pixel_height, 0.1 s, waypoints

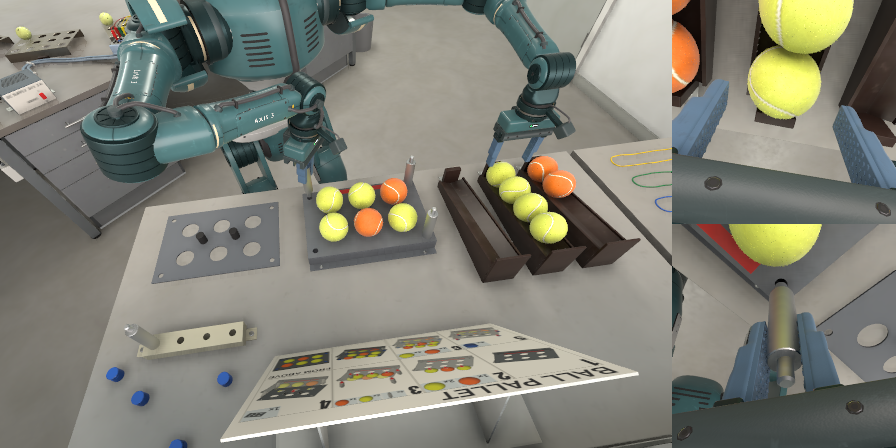R -101 513 557, -13 99 5, -39 -1 -92, 21. L 387 524 595, -1 100 0, -99 -1 -13, 79. Base. Camera 626, -4 79 62, 100 6 0

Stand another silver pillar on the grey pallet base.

R305179094500500501479 L508157103500501500500 B500500500
